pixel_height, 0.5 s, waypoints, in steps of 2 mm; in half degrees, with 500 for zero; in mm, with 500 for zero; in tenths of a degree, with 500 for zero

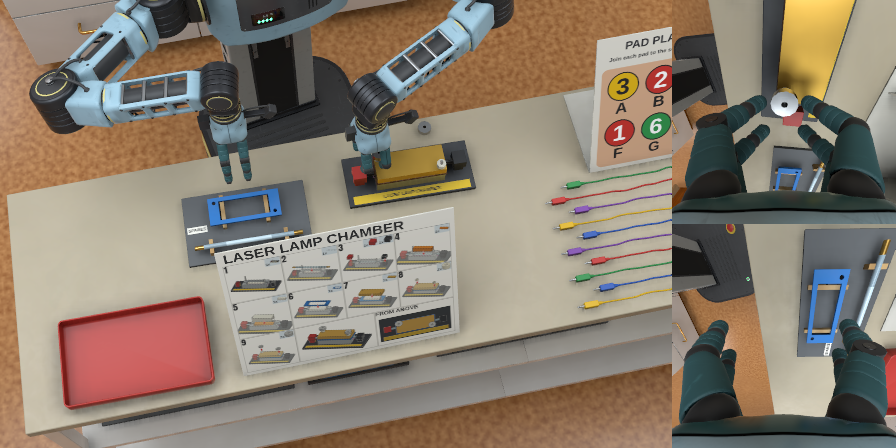R -218 1690 872, 0 100 -1, 16 -1 -99, 112, tips 19 -66 131, 19 66 131, -19 66 131, -19 -66 131. L 45 1732 873, 0 100 0, 27 0 -96, 35, tips 19 25 131, 19 -26 131, -19 -24 131, -19 24 131. Base. Camera 2625, -1 92 39, 100 1 0

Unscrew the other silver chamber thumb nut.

R233145467t500500500i500500500m500500500r500500500 L373144446500652500499t500500500i500500500m500501500r500499500 B500500500
